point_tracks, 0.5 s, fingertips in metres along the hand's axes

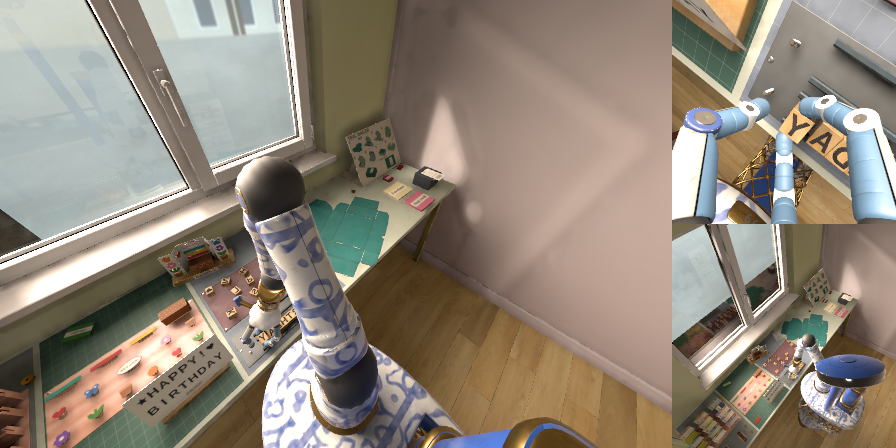R -235 353 686, -30 87 40, 64 -12 76, 32, tips 0 -23 147, 21 12 147, -21 12 147. Base. Head -46 44. Camera 1537, 0 -72 -69
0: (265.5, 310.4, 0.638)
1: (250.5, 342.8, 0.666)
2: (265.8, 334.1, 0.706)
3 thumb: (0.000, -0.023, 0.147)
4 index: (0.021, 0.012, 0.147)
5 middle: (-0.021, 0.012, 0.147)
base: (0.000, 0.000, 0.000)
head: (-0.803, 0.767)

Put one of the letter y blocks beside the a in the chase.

0: (267.2, 311.3, 0.648)
1: (252.6, 343.0, 0.676)
2: (267.1, 334.6, 0.714)
3 thumb: (0.000, -0.028, 0.147)
4 index: (0.018, 0.013, 0.145)
5 middle: (-0.019, 0.013, 0.145)
